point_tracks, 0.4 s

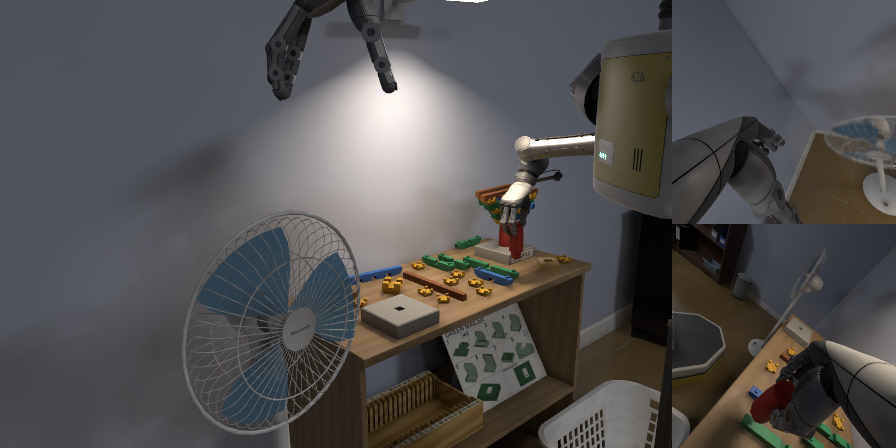R 563 18 1622, 6 96 26, -79 20 -58, 31, tips 15 27 134, 26 74 135, 6 73 135, -11 47 60. L 0 -162 604, 5 97 25, 100 -4 -3, 104, tips 9 10 133, 25 -112 135, 6 -113 135, -11 -113 131. Base. Camera 629, -5 -97 -26
0: (516.6, 191.3, 1.591)
1: (520.1, 227.2, 1.637)
2: (510.4, 230.7, 1.608)
3: (0.015, 0.027, 0.134)
4: (0.026, 0.074, 0.135)
5: (0.006, 0.073, 0.135)
6: (-0.011, 0.047, 0.060)
10: (329.7, -29.2, 0.574)
11: (388.4, 80.6, 0.602)
12: (282.0, 86.0, 0.606)
13: (0.009, 0.010, 0.133)
14: (0.025, -0.112, 0.135)
15: (0.006, -0.113, 0.135)
16: (-0.011, -0.113, 0.131)
base: (0.000, 0.000, 0.000)

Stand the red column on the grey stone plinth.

0: (493.7, 194.2, 1.536)
1: (495.4, 232.0, 1.578)
2: (490.3, 234.6, 1.555)
3: (0.017, 0.048, 0.128)
4: (0.024, 0.062, 0.132)
5: (0.006, 0.065, 0.132)
10: (329.6, -28.9, 0.573)
11: (388.2, 81.0, 0.602)
12: (281.9, 86.3, 0.606)
